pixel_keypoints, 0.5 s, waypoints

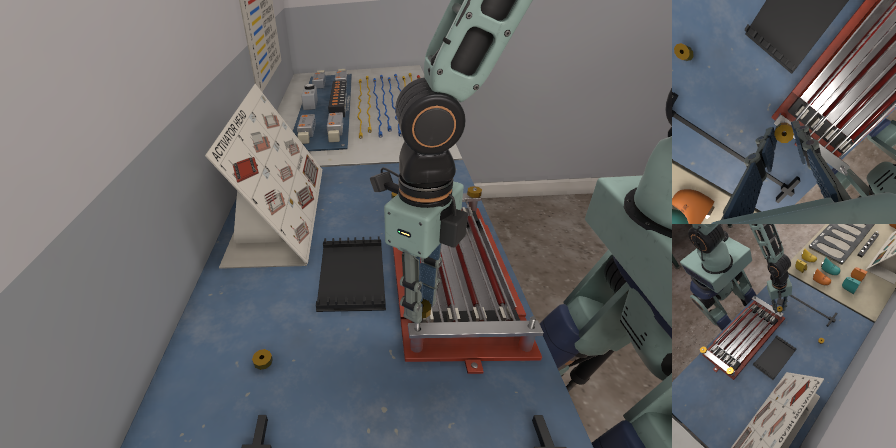R 124 112 603, 9 82 57, 63 -49 61, 29. Base. Camera 564, -8 -81 -57

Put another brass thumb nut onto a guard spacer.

R582533518573640520587615511 B500500500
